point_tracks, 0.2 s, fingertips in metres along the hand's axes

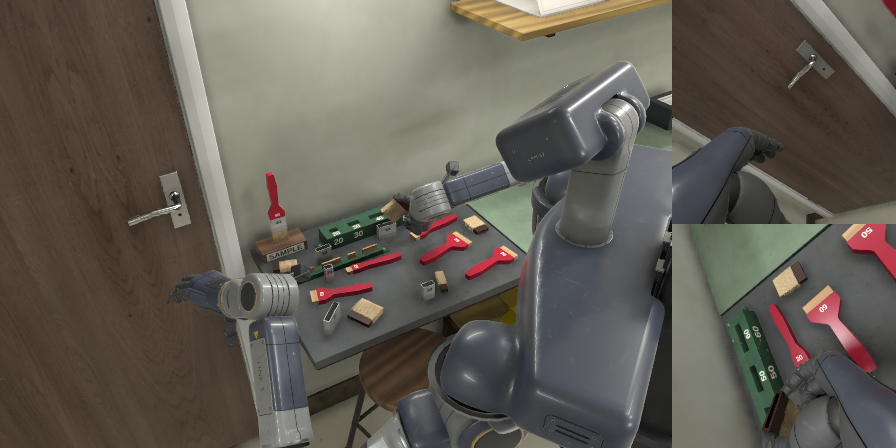R 171 -48 1440, -52 -24 82, 63 55 56, 27, tips 15 18 124, 16 74 126, 6 45 62, -10 43 56, -22 42 51. L -222 163 1024, -30 67 68, 65 66 -37, 96, tips 15 12 123, 21 -106 124, 4 -106 125, -13 -107 122, -28 -104 102. Base. Camera 959, -7 -80 -60
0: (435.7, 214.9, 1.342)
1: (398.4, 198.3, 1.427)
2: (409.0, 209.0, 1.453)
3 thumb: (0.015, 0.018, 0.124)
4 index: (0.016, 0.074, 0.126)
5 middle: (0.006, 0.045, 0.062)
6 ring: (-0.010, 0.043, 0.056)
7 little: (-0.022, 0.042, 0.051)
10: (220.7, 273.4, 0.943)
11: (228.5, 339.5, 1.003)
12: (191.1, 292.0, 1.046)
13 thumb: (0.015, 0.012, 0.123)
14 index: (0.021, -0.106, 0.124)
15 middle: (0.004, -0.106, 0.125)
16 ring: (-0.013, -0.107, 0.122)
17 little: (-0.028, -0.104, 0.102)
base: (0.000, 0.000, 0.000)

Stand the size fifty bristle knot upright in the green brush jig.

0: (435.0, 210.6, 1.354)
1: (399.3, 196.8, 1.443)
2: (407.5, 202.3, 1.461)
3 thumb: (0.017, 0.039, 0.119)
4 index: (0.018, 0.052, 0.119)
7 little: (-0.021, 0.041, 0.051)
10: (220.8, 273.5, 0.943)
11: (228.5, 339.5, 1.003)
12: (191.1, 292.0, 1.046)
